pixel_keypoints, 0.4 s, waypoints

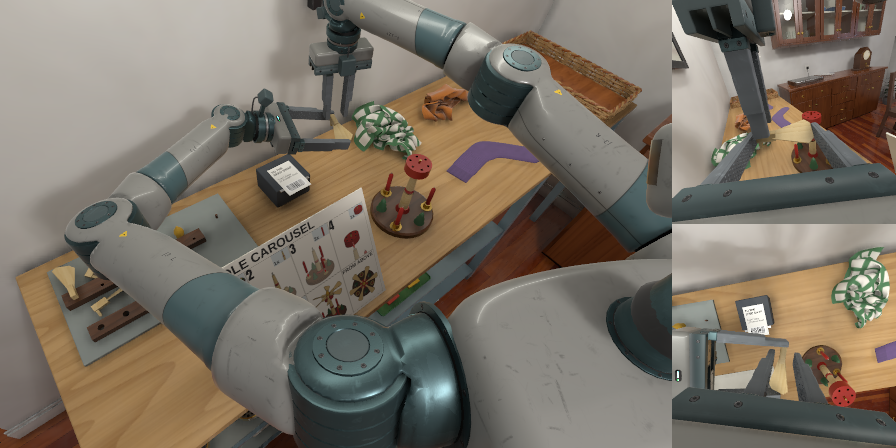R -1 -272 914, -8 59 80, 93 -24 27, 34. L 0 -229 915, 89 -9 45, 35 77 -53, 99. Base. Camera 885, 9 -59 -80

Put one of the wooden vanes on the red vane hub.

R502275520 L453356500508381502492337498 B500500500
